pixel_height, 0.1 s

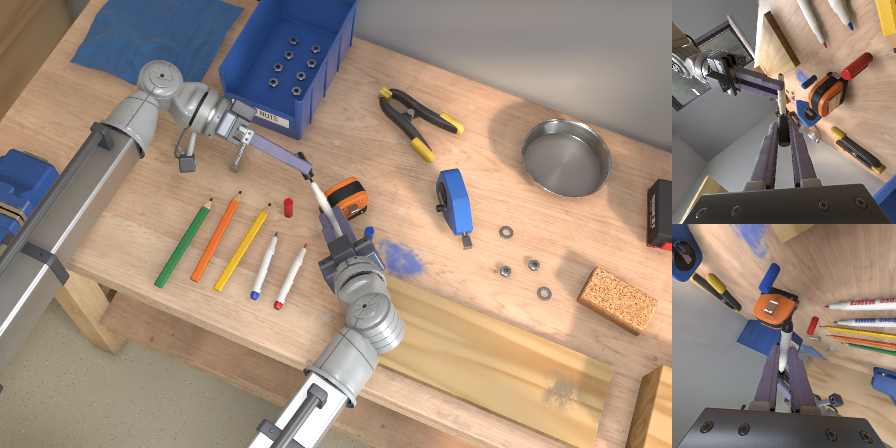R 49 1050 519, -21 47 85, -86 33 -40, 12. L 2 1011 586, 88 31 -35, -7 83 56, 15. Camera 1162, 5 90 44, 100 -5 0

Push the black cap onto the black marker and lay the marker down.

R329213115501500501489 L304168148501500501485
